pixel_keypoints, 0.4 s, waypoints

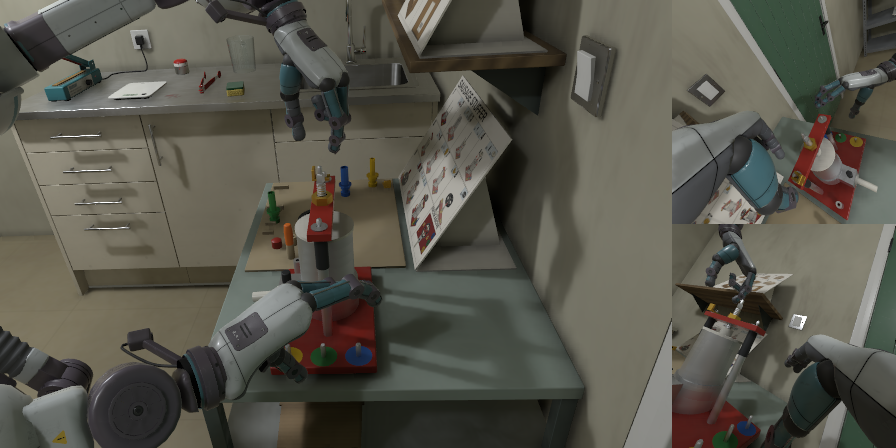R -9 141 640, 59 30 75, 60 -78 -16, 119, tips 21 -14 152, 30 130 154, 6 130 154. L -32 -141 787, 0 84 55, -79 -34 52, 32, tips 21 -22 153, 21 -95 155, 8 -54 92. Base. Camera 1419, -6 -86 -51

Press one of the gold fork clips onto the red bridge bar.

R428638500t500500500i500500500m500500500 L480255502468363497494373507t500500500i500501500m500500500 B500500500
